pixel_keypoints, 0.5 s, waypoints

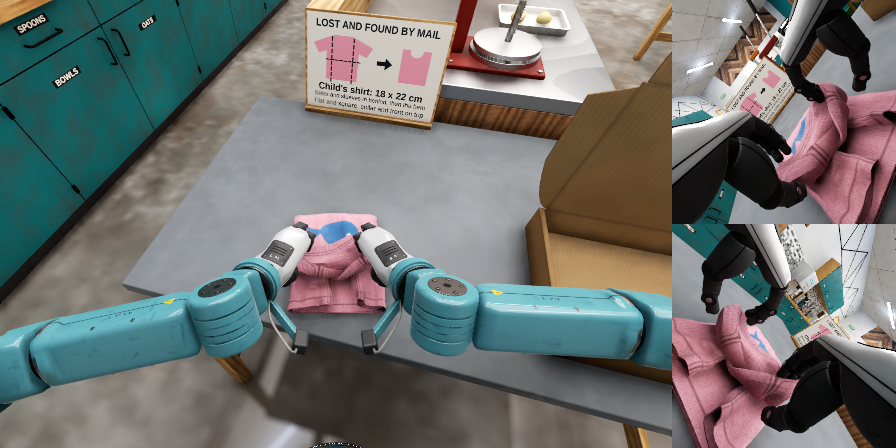R 62 65 578, 0 27 96, -39 -88 25, 40, tips 15 19 124, 21 75 125, 4 75 125. L -67 64 576, 0 27 96, -38 89 -25, 40, tips 15 -19 124, 21 -75 125, 5 -74 125. Base. Head 0 52. Camera 556, 0 -62 -79

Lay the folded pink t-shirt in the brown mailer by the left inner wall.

R560462477559544447540507467t500500500i500500500m500500499 L434460476437543446455506466t500500500i500499500m500499500 B500500500
